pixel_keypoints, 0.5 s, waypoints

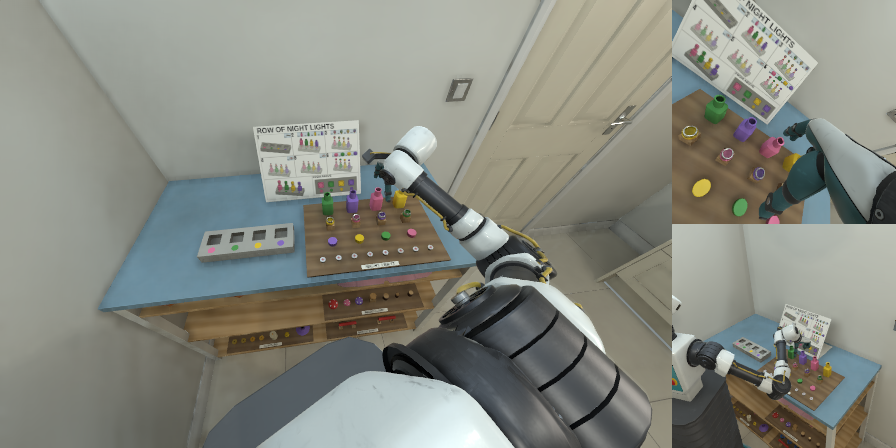R 151 -122 722, 0 65 76, -13 -75 65, 96, tips 15 -12 123, 23 106 124, 6 106 125, -10 40 66, -21 39 60. Base. Head -32 49. Camera 680, 0 -65 -76

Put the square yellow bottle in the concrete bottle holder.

R558391547555452556548427528t500519502i501479501m500482500r499500500l500500500 B500500500
